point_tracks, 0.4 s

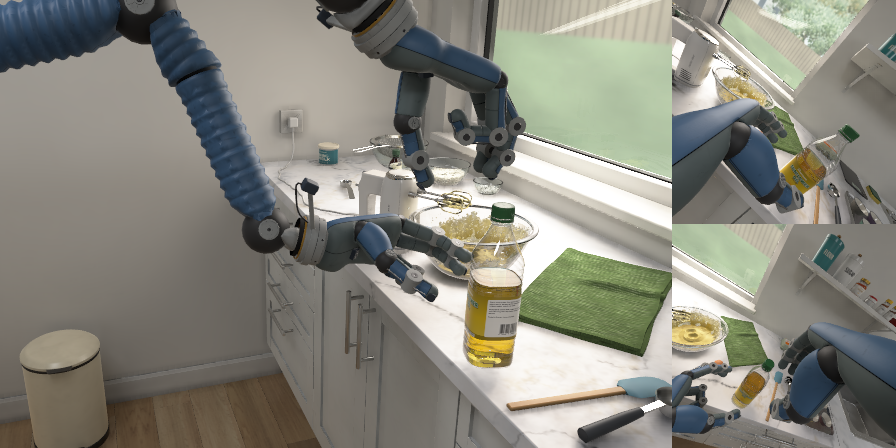R 175 -85 932, 13 92 36, 96 -20 17, 70, tips 26 27 198, 42 122 200, 11 123 200, -18 65 106. L 183 85 1104, 80 50 -33, -51 28 -81, 120, tips 26 -2 198, 42 -147 200, 12 -148 200, -18 -64 106. Camera 580, 2 -94 -33
0: (449.4, 82.7, 0.889)
1: (426.0, 170.9, 0.925)
2: (483.3, 159.3, 0.940)
3: (0.026, 0.027, 0.198)
4: (0.042, 0.122, 0.200)
5: (0.011, 0.123, 0.200)
6: (-0.018, 0.065, 0.106)
10: (383.5, 237.4, 1.143)
11: (425.1, 287.0, 1.047)
12: (455.4, 259.1, 1.161)
13: (0.026, -0.002, 0.198)
14: (0.042, -0.147, 0.200)
15: (0.012, -0.148, 0.200)
16: (-0.018, -0.064, 0.106)

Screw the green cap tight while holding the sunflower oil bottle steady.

0: (448.7, 83.9, 0.886)
1: (424.2, 172.3, 0.920)
2: (480.5, 160.7, 0.941)
3: (0.026, 0.026, 0.198)
4: (0.042, 0.123, 0.200)
10: (368.4, 228.2, 1.157)
11: (407.3, 276.3, 1.059)
12: (439.9, 250.0, 1.173)
16: (-0.018, -0.065, 0.105)
